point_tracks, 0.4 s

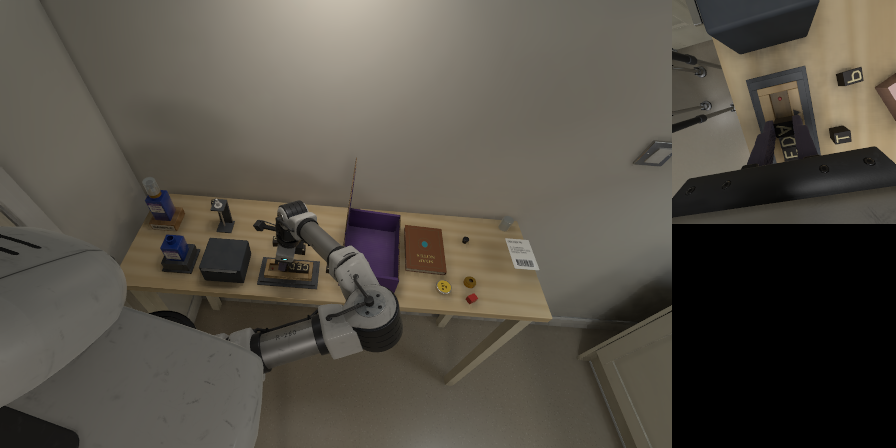R -158 114 1014, -23 61 76, 5 -77 63, 25. Base. Camera 927, 6 -63 -78
0: (287.0, 238.3, 0.923)
1: (280.8, 267.7, 1.000)
2: (283.1, 255.1, 1.028)
base: (0.000, 0.000, 0.000)

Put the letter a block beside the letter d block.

0: (287.7, 239.9, 0.929)
1: (282.2, 265.5, 1.014)
2: (283.2, 259.8, 1.026)
